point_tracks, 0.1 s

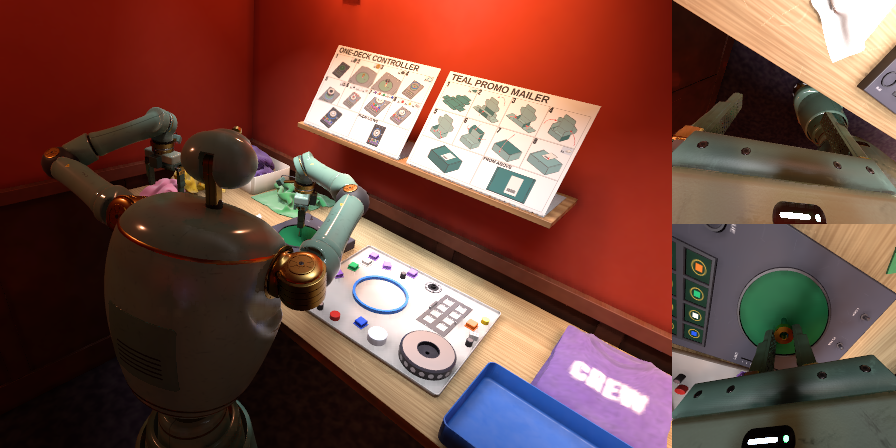R -120 -7 1472, -12 86 49, 8 -48 87, 24. L -546 -122 1374, -12 86 49, 90 30 -31, 110. Base. Camera 826, 11 -86 -49
0: (303.0, 189.6, 1.413)
1: (299.1, 224.2, 1.452)
2: (301.1, 218.0, 1.491)
10: (162.2, 149.7, 1.315)
11: (181.2, 190.6, 1.353)
12: (149.8, 179.6, 1.394)
base: (0.000, 0.000, 0.000)

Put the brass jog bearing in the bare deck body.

0: (302.5, 193.1, 1.418)
1: (299.2, 225.8, 1.468)
2: (300.2, 222.8, 1.486)
10: (162.3, 149.7, 1.315)
11: (181.3, 190.6, 1.353)
12: (149.9, 179.7, 1.394)
